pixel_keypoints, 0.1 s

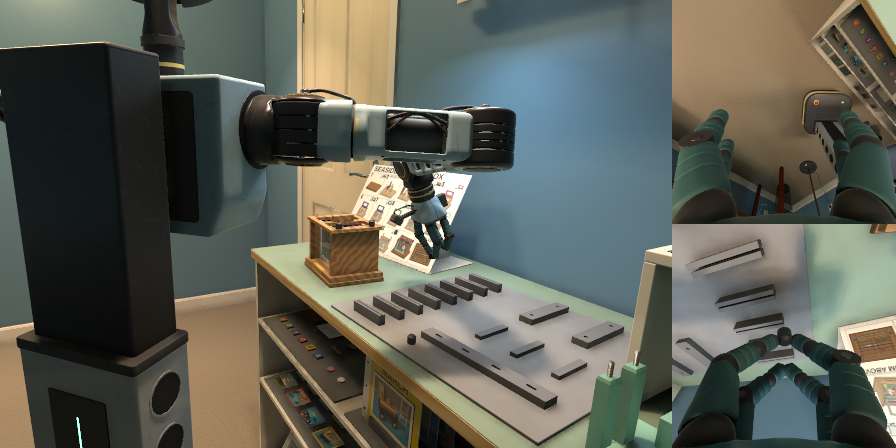R 246 58 1032, 34 89 31, -32 -20 93, 11, tips 19 -13 131, 19 14 131, -19 7 131, -19 -4 131. L -560 -194 1169, -2 98 21, 94 9 -33, 112, tips 19 66 131, 19 -66 131, -19 -66 131, -19 66 131. Base. Camera 1203, 2 -98 -21

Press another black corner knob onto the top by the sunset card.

R566447541581514545577511535t500508497i500487495m500488495r500512494 L291325500314394500276391500 B500500500
